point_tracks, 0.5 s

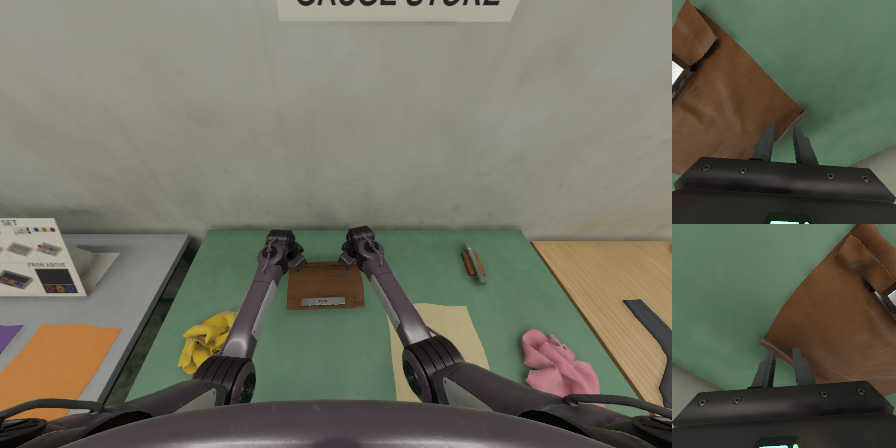R 54 146 849, -9 50 86, -68 60 -42, 24. L -147 153 844, 7 50 86, -73 -57 39, 26. Base. Head 0 49. Camera 1652, 0 -66 -75
0: (354.3, 248.8, 0.746)
1: (352.9, 257.7, 0.859)
2: (345.4, 265.6, 0.840)
10: (287.9, 251.3, 0.740)
11: (292.1, 259.8, 0.852)
12: (300.1, 267.6, 0.835)
base: (0.000, 0.000, 0.000)
head: (-0.002, 0.849)

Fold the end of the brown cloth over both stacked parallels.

0: (353.9, 250.7, 0.744)
1: (353.8, 258.2, 0.858)
2: (344.2, 264.0, 0.845)
10: (287.9, 252.9, 0.738)
11: (290.9, 260.3, 0.851)
12: (301.0, 265.8, 0.839)
head: (-0.004, 0.847)
